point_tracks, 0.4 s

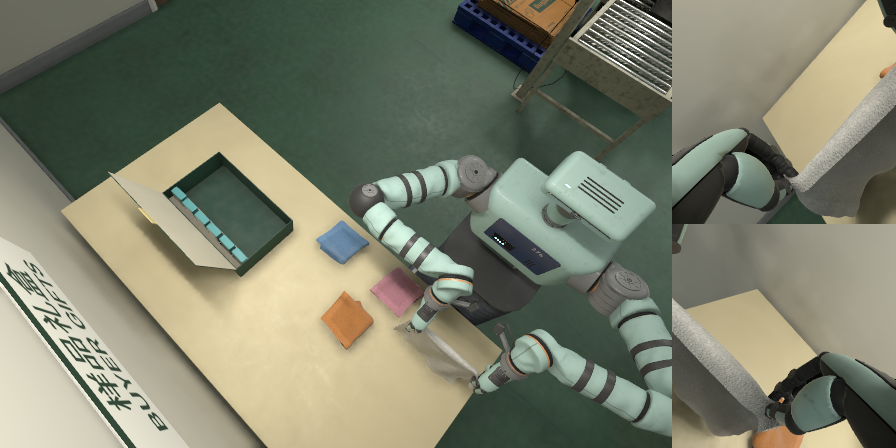R 217 262 1019, 1 34 94, -69 68 -24, 0, tips 16 35 104, 20 47 106, 4 45 104. L 362 391 975, 1 33 94, 69 -68 24, 0, tips 8 -41 101, 18 -46 105, 4 -46 104. Base. Camera 1257, 7 -41 -91
0: (426.6, 317.0, 0.906)
1: (419.0, 318.9, 1.022)
2: (414.2, 324.5, 1.017)
3: (0.016, 0.035, 0.104)
4: (0.020, 0.047, 0.106)
5: (0.004, 0.045, 0.104)
10: (495.7, 379.0, 0.862)
11: (479.7, 373.6, 0.977)
12: (475.0, 379.7, 0.972)
13: (0.008, -0.041, 0.101)
14: (0.018, -0.046, 0.105)
15: (0.004, -0.046, 0.104)
base: (0.000, 0.000, 0.000)

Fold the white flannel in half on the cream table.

0: (420.5, 323.2, 0.914)
1: (416.6, 321.0, 1.031)
2: (411.8, 326.6, 1.028)
3: (0.016, 0.059, 0.091)
4: (0.016, 0.028, 0.097)
5: (0.004, 0.040, 0.101)
10: (488.8, 384.6, 0.870)
11: (476.5, 375.1, 0.986)
12: (471.5, 381.1, 0.984)
13: (0.016, -0.058, 0.092)
14: (0.016, -0.029, 0.097)
15: (0.004, -0.039, 0.101)
